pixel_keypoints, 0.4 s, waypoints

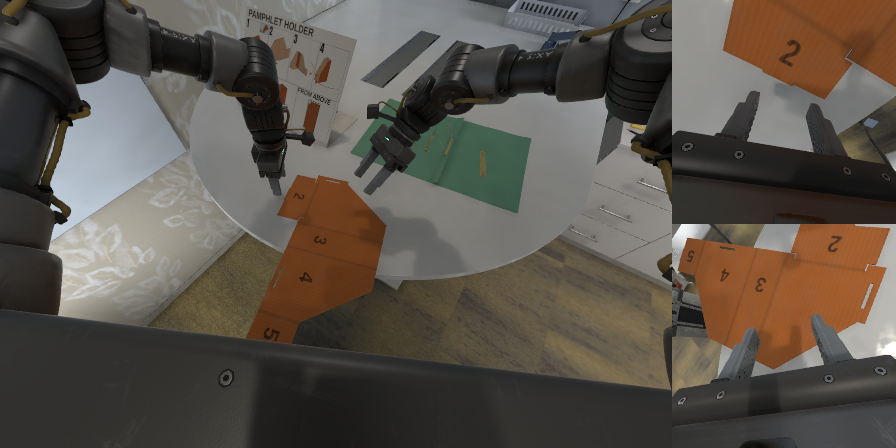R 69 -104 607, -56 67 48, -26 -70 67, 61. L -151 -112 673, -4 53 85, -5 84 -53, 56. Base. Head 6 57. Camera 1619, 0 -54 -84

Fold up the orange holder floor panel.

R561402617536471608520440577 L428395518430462517442431515 E501500
